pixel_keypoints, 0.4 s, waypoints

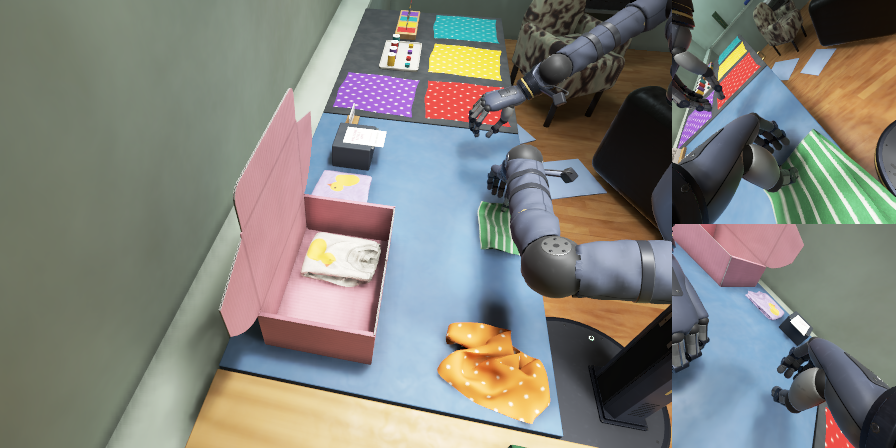R 403 -251 1148, -20 67 71, -98 -10 -19, 20, tips 15 29 124, 21 65 125, 4 64 125, -13 64 121, -28 67 109. L 437 -61 1084, -1 70 71, -30 68 -67, 36, tips 15 -21 125, 21 -72 126, 4 -72 125, -13 -72 122, -28 -74 109. Base. Camera 1588, -1 -68 -73

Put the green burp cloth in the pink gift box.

R666304500653364501637361499t500500500i500500500l500499500 L679415512664481507665458512t500500500i500500500m500500500r500500500l500500500 B500500500
